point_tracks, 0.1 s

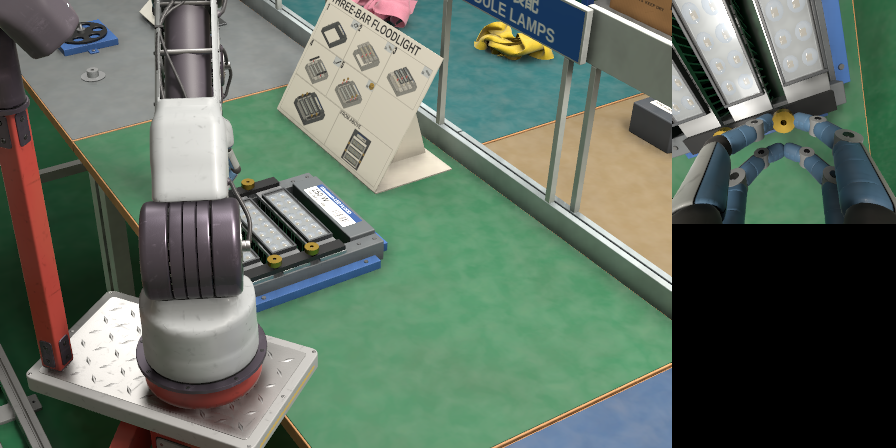R -238 -73 1986, 0 83 56, -97 12 -19, 17, tips 18 -17 147, 18 17 146, -18 5 142, -18 -6 142. Base. Camera 1128, 0 -83 -56
0: (206.5, 129.8, 1.919)
1: (220.3, 183.7, 1.989)
2: (200.9, 186.0, 1.982)
3: (0.018, -0.017, 0.147)
4: (0.018, 0.017, 0.146)
5: (-0.018, 0.005, 0.142)
6: (-0.018, -0.006, 0.142)
base: (0.000, 0.000, 0.000)

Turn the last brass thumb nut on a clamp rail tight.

0: (211.4, 130.1, 1.918)
1: (220.9, 186.2, 1.982)
2: (210.1, 184.2, 1.988)
3: (0.018, 0.001, 0.139)
4: (0.018, -0.007, 0.135)
5: (-0.018, -0.006, 0.136)
6: (-0.018, 0.006, 0.136)
